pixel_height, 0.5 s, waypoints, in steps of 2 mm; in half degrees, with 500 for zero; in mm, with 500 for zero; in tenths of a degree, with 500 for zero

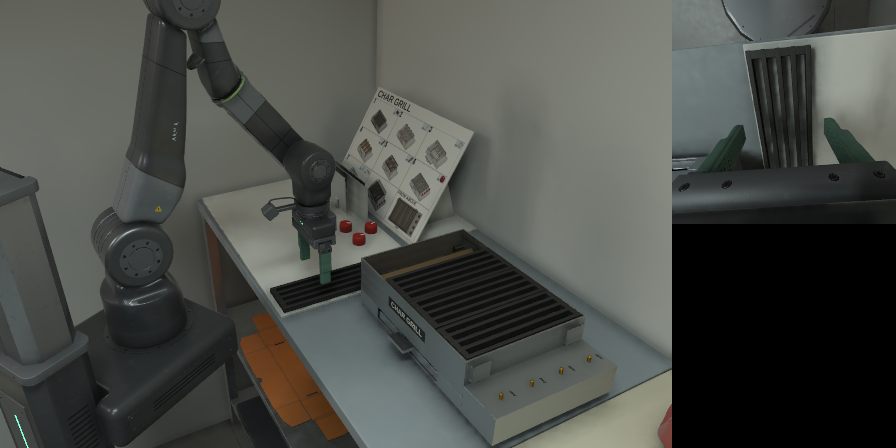R -56 670 1035, 0 100 0, -44 0 90, 90. Base. Camera 1603, -1 48 87, 100 2 0

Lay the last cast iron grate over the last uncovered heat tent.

R327278445500500500500 B500500500
